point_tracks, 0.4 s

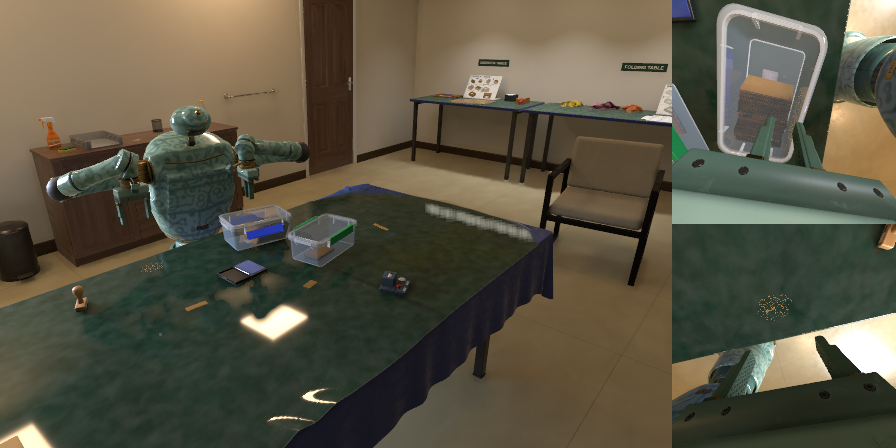R -728 -22 1690, 1 93 37, -70 27 -67, 84. L -361 -120 1940, 1 93 37, -55 -30 78, 26. Base. Camera 800, -1 -93 -38
0: (129.7, 185.4, 1.646)
1: (149.0, 213.4, 1.724)
2: (121.0, 220.8, 1.655)
10: (246.4, 166.4, 1.895)
11: (246.4, 192.9, 1.958)
12: (250.9, 195.8, 1.922)
base: (0.000, 0.000, 0.000)

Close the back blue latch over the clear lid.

0: (129.8, 185.4, 1.646)
1: (149.0, 213.4, 1.724)
2: (121.0, 220.7, 1.655)
10: (246.4, 166.3, 1.895)
11: (246.5, 192.9, 1.958)
12: (251.0, 195.7, 1.922)
base: (-0.002, -0.008, 0.011)
